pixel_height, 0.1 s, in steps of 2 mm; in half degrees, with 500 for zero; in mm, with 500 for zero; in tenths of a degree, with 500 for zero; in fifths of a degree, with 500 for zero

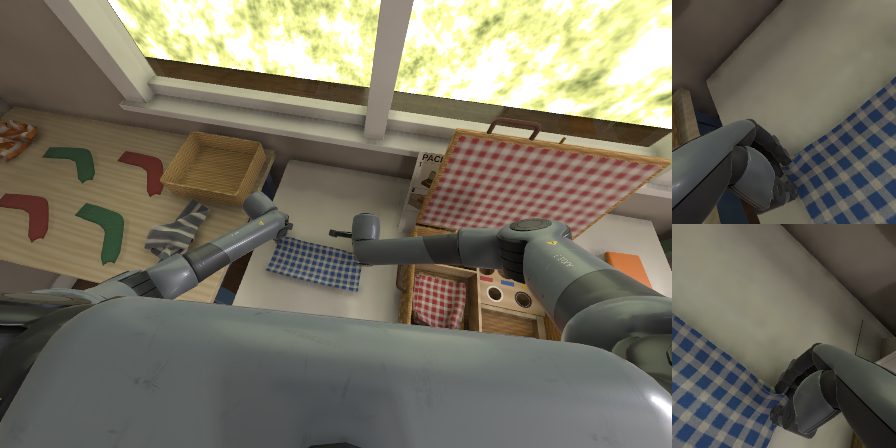R 75 810 302, -5 90 -42, 22 42 88, 15, tips 17 31 123, 25 63 125, 6 63 125, -13 40 66. L -201 810 362, -15 90 -40, -22 -43 -88, 15, tips 17 -31 123, 25 -62 124, 6 -62 125, -13 -40 67. Base. Head 6 63. Camera 1600, 0 89 46, 100 0 0

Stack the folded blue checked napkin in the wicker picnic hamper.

R358249395502500499501t500500500i500501500m500500500r500500500 L280233395502500499501t500500500i500500500m500499500r500500500 B500500500
